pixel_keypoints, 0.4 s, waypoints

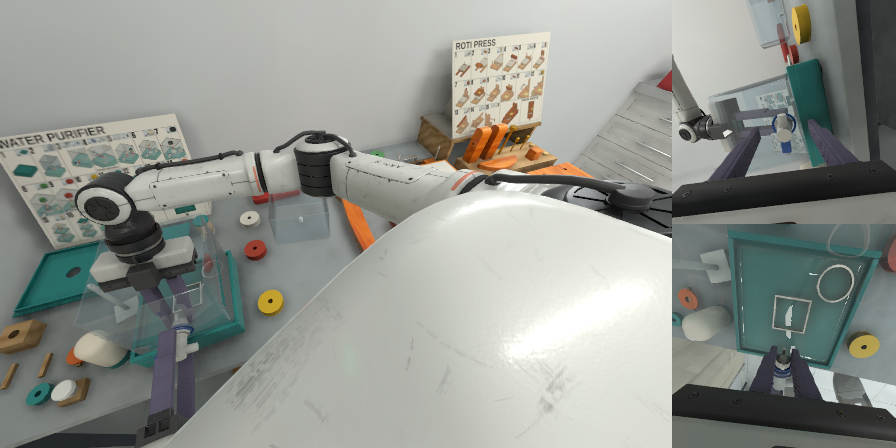R -306 183 476, 2 85 53, 93 -21 30, 25. L -288 225 440, -37 -69 62, -12 70 71, 86. Base. Head -49 49. Camera 570, 0 -66 -75

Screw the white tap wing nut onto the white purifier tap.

R319570499339640507350635492 L339802500356694505326670494 B500500500
